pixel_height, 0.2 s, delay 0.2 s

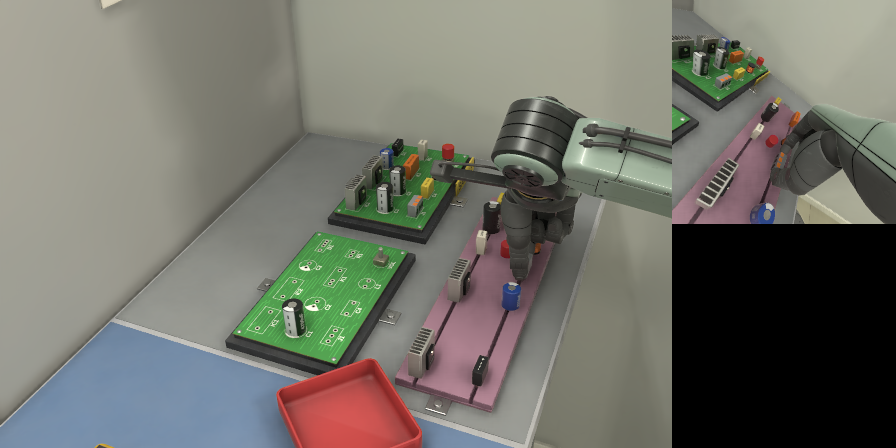R 204 567 740, -1 100 0, 43 0 90, 14, tips 19 33 149, 20 80 150, 8 52 90, -13 48 80. Base. Camera 603, -4 56 83, 100 7 0

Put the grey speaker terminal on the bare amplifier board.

R524253040500500500486t501512497i502488497m500499496r500500495 B500500500
